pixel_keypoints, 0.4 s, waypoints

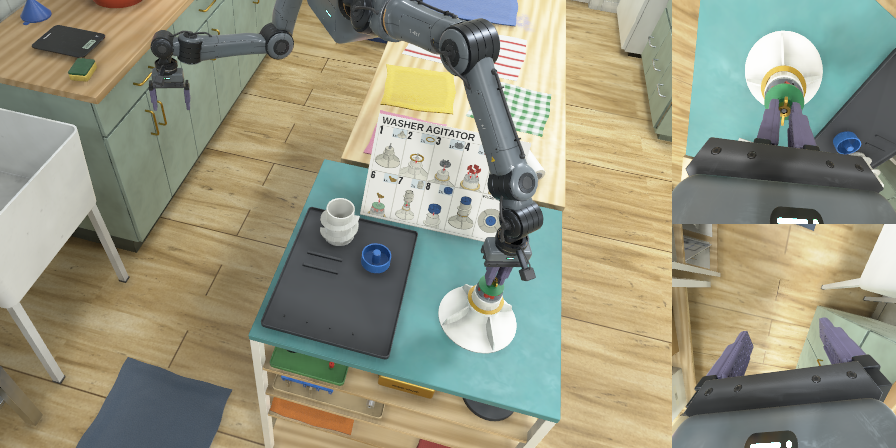R -544 -393 1861, -7 76 65, -99 5 -16, 94. L 373 126 1319, -5 66 75, -100 -1 -5, 17. Base. Camera 1238, 4 -66 -75

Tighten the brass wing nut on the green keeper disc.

R332271500 L671531500652572506661585494 B500500500
